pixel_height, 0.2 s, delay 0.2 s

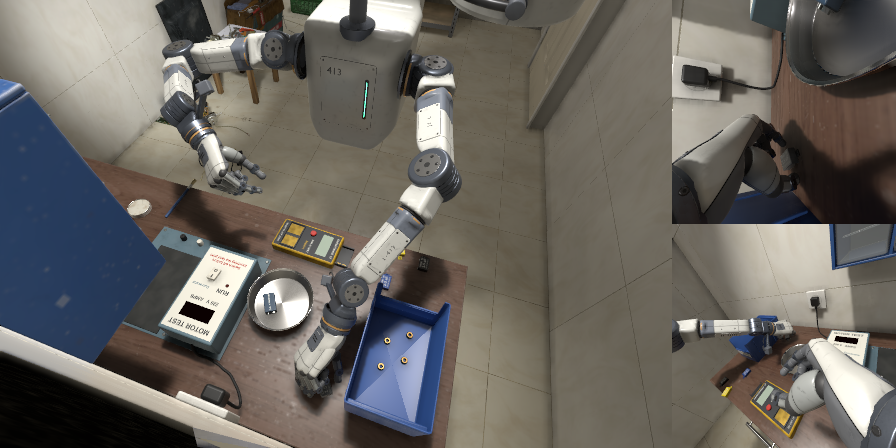R -164 547 501, 82 57 -4, -5 0 -100, 14, tips 15 27 124, 15 67 125, 6 44 74, -10 40 66, -21 39 60. L -18 747 132, 25 81 -52, 90 0 43, 29, tips 15 -17 124, 15 -77 126, 6 -44 74, -10 -40 66, -21 -39 60. Camera 757, 1 81 58, 100 -1 0

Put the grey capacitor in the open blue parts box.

R257181210500500500501t499499500i500500500m500500500r500500500l500500499 L322383011500500500482t501485498i502516497m500500497r500500497l501500497
